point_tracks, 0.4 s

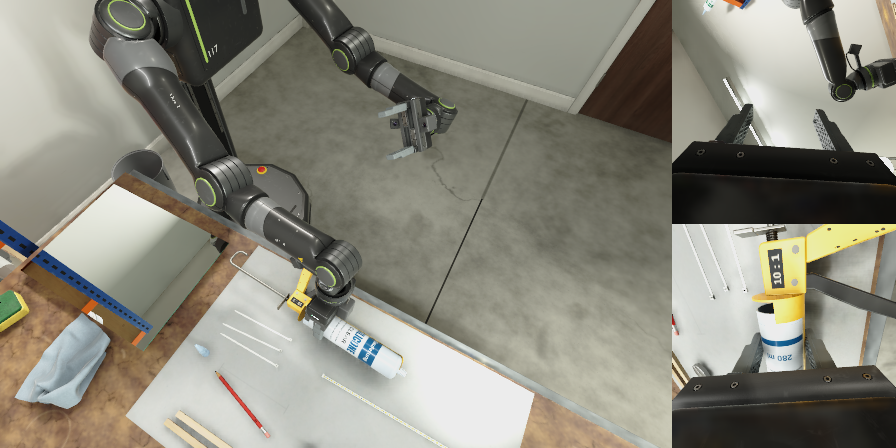R -21 212 789, -12 68 72, 53 -57 63, 50. L 110 -183 759, -67 37 -64, 23 93 30, 76. Camera 1612, -1 -53 -85
0: (331.3, 291.1, 0.703)
1: (316.0, 334.5, 0.767)
2: (333.8, 310.3, 0.811)
10: (419.3, 122.5, 0.835)
11: (392.7, 157.0, 0.773)
12: (383.9, 110.4, 0.744)

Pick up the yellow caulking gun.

0: (329.5, 272.0, 0.647)
1: (333.2, 305.7, 0.738)
2: (341.0, 293.5, 0.751)
10: (418.9, 121.8, 0.835)
11: (392.4, 156.3, 0.773)
12: (383.5, 109.6, 0.745)
